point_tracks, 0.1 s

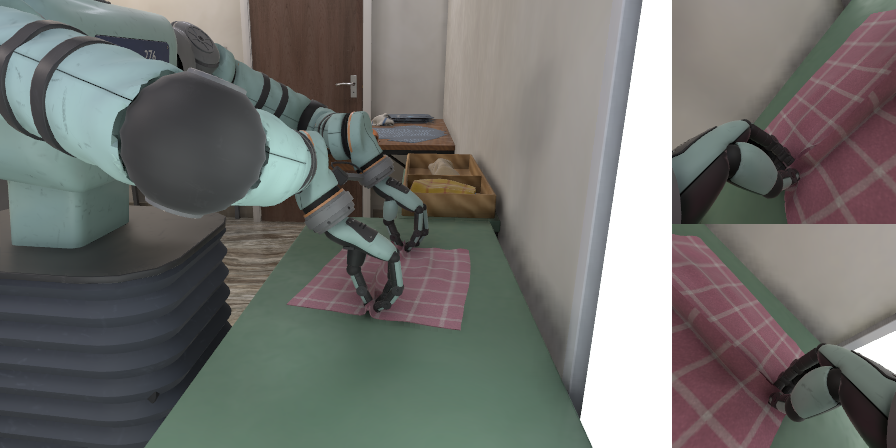R 47 98 653, 0 96 29, 96 8 -27, 0, tips 13 34 103, 17 47 104, 4 48 104. L 113 34 856, -1 96 29, -96 -9 27, 1, tips 13 -34 103, 17 -47 104, 3 -47 104. Base. Camera 297, -1 -96 -29
0: (373.6, 209.2, 0.618)
1: (364.0, 298.4, 0.656)
2: (379.6, 300.3, 0.650)
3: (0.013, 0.034, 0.103)
4: (0.017, 0.047, 0.104)
5: (0.004, 0.048, 0.104)
10: (405.6, 173.2, 0.821)
11: (396.3, 242.9, 0.859)
12: (408.4, 244.0, 0.854)
13: (0.013, -0.034, 0.103)
14: (0.017, -0.047, 0.104)
15: (0.003, -0.047, 0.104)
base: (0.000, 0.000, 0.000)

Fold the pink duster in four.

0: (374.9, 202.9, 0.614)
1: (363.5, 292.6, 0.652)
2: (378.9, 294.6, 0.647)
3: (0.014, 0.044, 0.099)
4: (0.017, 0.041, 0.102)
5: (0.004, 0.045, 0.103)
10: (405.4, 168.3, 0.818)
11: (395.5, 238.2, 0.857)
12: (407.3, 239.4, 0.852)
13: (0.015, -0.044, 0.099)
14: (0.017, -0.040, 0.101)
15: (0.003, -0.045, 0.103)
